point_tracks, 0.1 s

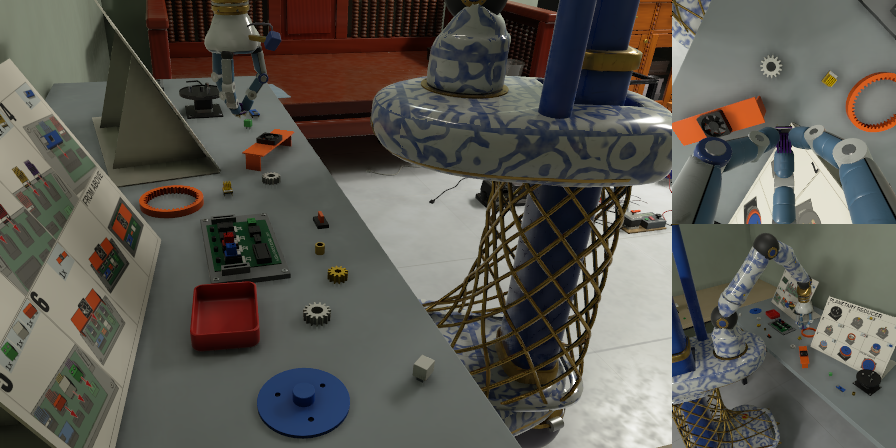R -169 -209 1008, -1 88 47, -92 18 -35, 9, tips 0 -13 147, 12 7 147, -9 6 146. Base. Camera 427, 3 -89 -46
0: (231.3, 29.8, 0.951)
1: (245.0, 101.1, 1.013)
2: (228.4, 102.9, 1.003)
3: (0.000, -0.013, 0.147)
4: (0.012, 0.007, 0.147)
5: (-0.009, 0.006, 0.146)
base: (0.000, 0.000, 0.000)

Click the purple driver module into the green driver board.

0: (226.2, 41.0, 0.905)
1: (237.8, 115.1, 0.967)
2: (226.9, 117.2, 0.956)
3: (0.000, -0.006, 0.144)
4: (0.003, -0.001, 0.142)
5: (-0.003, 0.002, 0.142)
